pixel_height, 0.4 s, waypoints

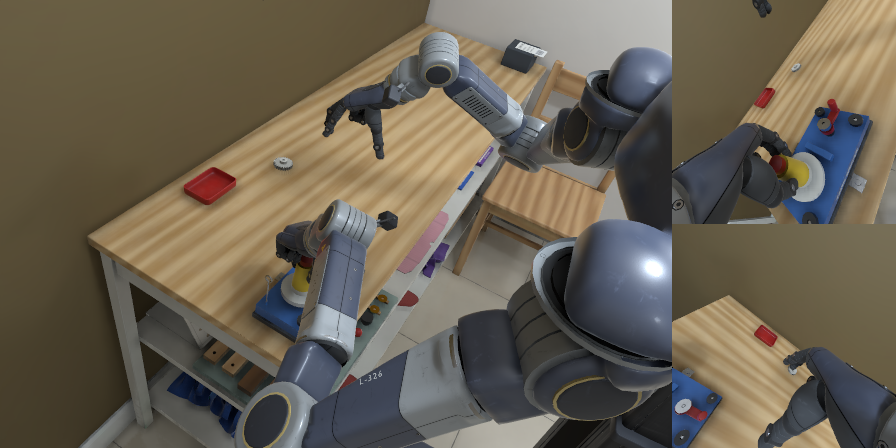R 119 555 867, 0 100 0, -85 0 52, 96, tips 15 -12 123, 23 106 124, 6 106 125, -10 40 66, -21 39 60. L 48 704 655, 0 100 0, 47 0 -88, 28, tips 16 -25 124, 23 -68 125, 6 -68 125, -10 -40 64, -21 -39 58. Base. Camera 820, 10 66 74, 99 -15 0

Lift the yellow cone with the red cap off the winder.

R353140265500500500500t500500500i500500500m500500500r500500500l500500500 L305266119500500500484t503470489i498516495m500517493r500500496l500500497 B500500500
